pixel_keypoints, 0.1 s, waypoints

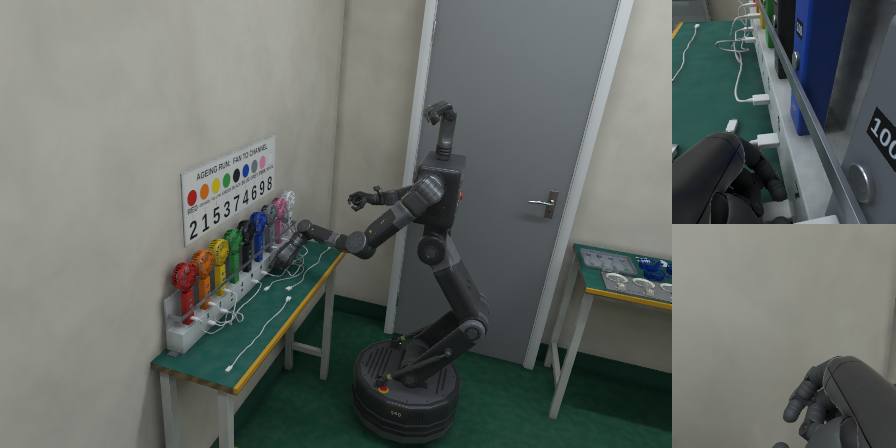R 69 -87 2490, -79 60 14, -39 -66 64, 9, tips 17 30 106, 18 64 108, 7 43 74, -10 41 66, -22 39 59. L -281 182 2119, -63 65 43, 22 -39 90, 4, tips 13 -34 106, 18 -60 109, 7 -45 63, -10 -43 56, -22 -42 51. Base. Camera 1023, 7 -92 -38

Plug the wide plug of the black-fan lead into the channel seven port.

R531451500514477498510469502t500500500i500500500m500500500r500500500l500500499 L449534501433559498432561503t507480489i505521486m500501501r500501500l500500500 B500499500
